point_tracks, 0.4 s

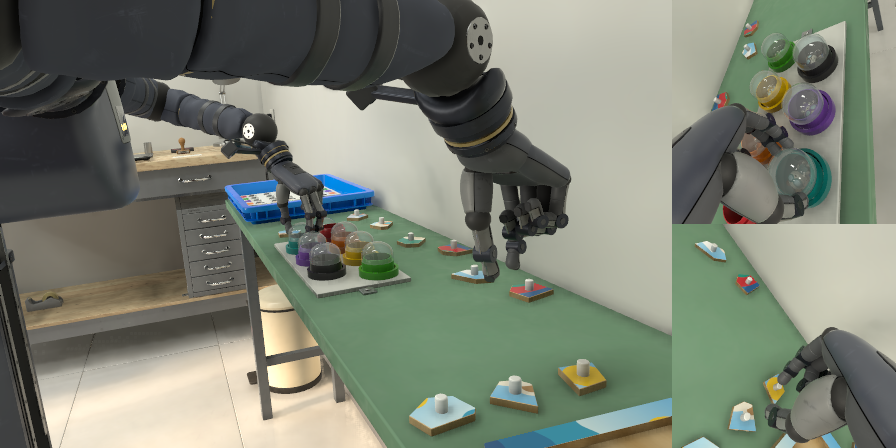R 159 35 526, 8 97 22, 74 -21 64, 12, tips 15 28 124, 15 66 125, 7 44 74, -10 41 66, -21 39 60. L -71 10 1099, 8 97 22, -76 -8 64, 46, tips 15 -15 124, 24 -76 125, 6 -76 125, -10 -41 61, -21 -40 55. Base. Camera 301, -8 -97 -22
0: (499.9, 133.1, 0.499)
1: (492.0, 264.0, 0.515)
2: (510.3, 255.6, 0.536)
3: (0.015, 0.028, 0.124)
4: (0.015, 0.066, 0.125)
5: (0.007, 0.044, 0.074)
6: (-0.010, 0.041, 0.066)
7: (-0.021, 0.039, 0.060)
10: (293.6, 168.2, 1.072)
11: (287.8, 226.6, 1.120)
12: (311.6, 229.4, 1.077)
13: (0.015, -0.015, 0.124)
14: (0.024, -0.076, 0.125)
15: (0.006, -0.076, 0.125)
16: (-0.010, -0.041, 0.061)
17: (-0.021, -0.040, 0.055)
base: (0.000, 0.000, 0.000)

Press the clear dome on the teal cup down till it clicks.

0: (500.9, 133.6, 0.500)
1: (492.7, 264.4, 0.516)
2: (511.2, 255.9, 0.537)
3: (0.015, 0.028, 0.125)
6: (-0.010, 0.041, 0.067)
10: (294.2, 175.3, 1.076)
11: (290.6, 233.5, 1.119)
12: (309.2, 236.1, 1.086)
13: (0.016, -0.035, 0.121)
14: (0.023, -0.067, 0.124)
15: (0.006, -0.067, 0.123)
16: (-0.010, -0.041, 0.057)
17: (-0.021, -0.041, 0.052)
